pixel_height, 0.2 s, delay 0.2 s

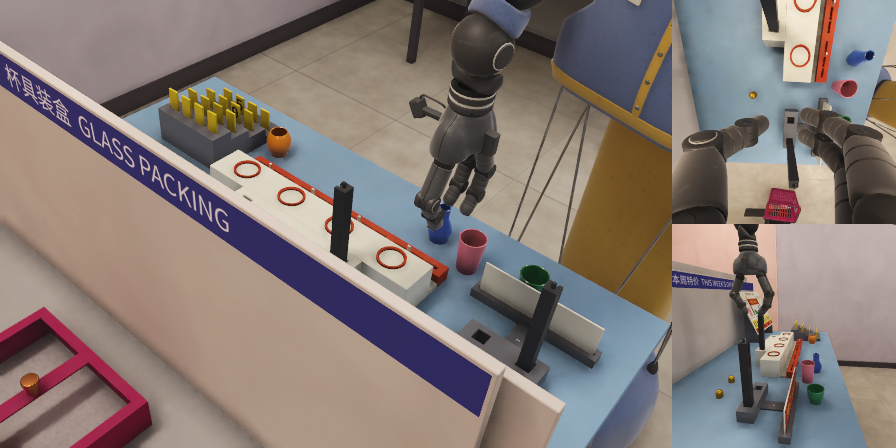R 202 666 817, 0 100 2, 66 -1 75, 38, tips 0 -31 176, 15 29 178, -15 29 178. Base. Camera 942, 4 65 76, 100 -6 0

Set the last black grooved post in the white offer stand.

R508235268500500500499t500500500i500500500m500499500 B500500500
